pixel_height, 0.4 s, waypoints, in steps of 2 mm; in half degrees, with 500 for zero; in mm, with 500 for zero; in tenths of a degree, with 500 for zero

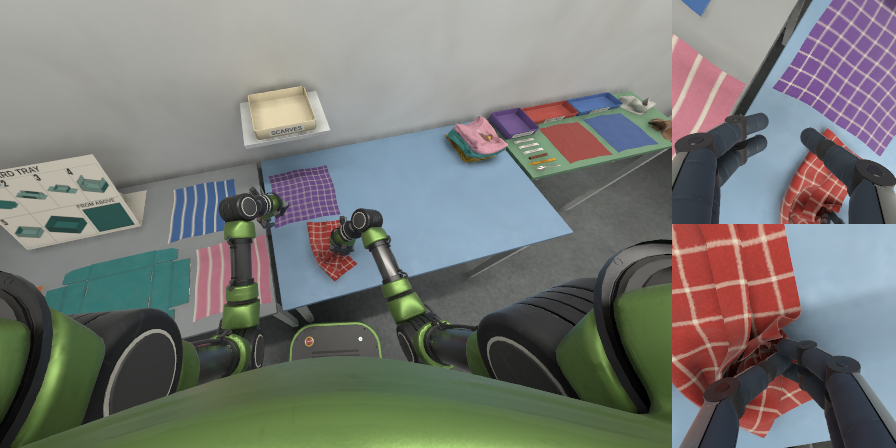R 23 849 343, 0 100 0, 99 0 10, 0, tips 0 -2 145, 12 3 147, -12 2 147. L -215 732 423, -7 97 22, 75 -9 65, 30, tips 0 24 145, 12 -23 147, -12 -23 147. Base. Camera 1634, 0 88 48, 100 0 0

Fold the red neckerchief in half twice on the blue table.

R341250393t500522487i500481489m500481489 L275216451500500500499t500499500i500501500m500501500 B500500500
